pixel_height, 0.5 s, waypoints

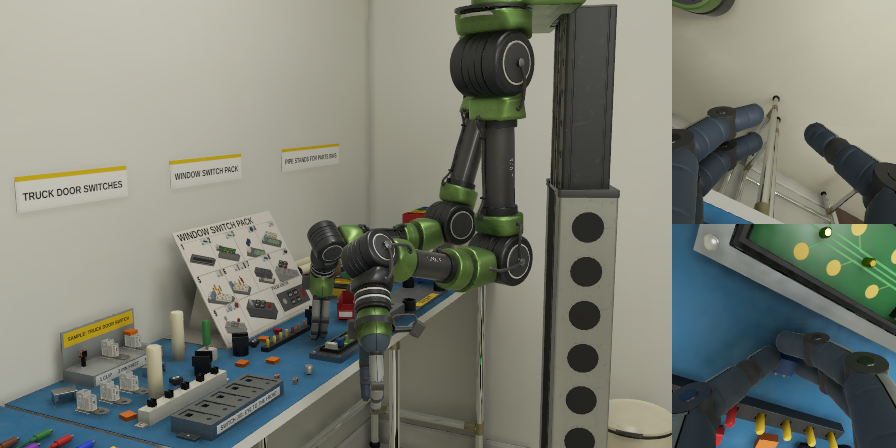R -49 527 1693, -8 99 -8, 10 -8 -99, 3, tips 0 -11 144, 12 3 144, -12 14 147. L 57 472 1157, 0 100 0, 5 0 -100, 29, tips 0 24 145, 12 -23 146, -12 -23 146. Base. Camera 545, 0 16 99, 100 1 0

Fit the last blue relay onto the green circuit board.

R309324047442514513497t500505499i500499500m500492497 L373396073t500500500i500500500m500500500
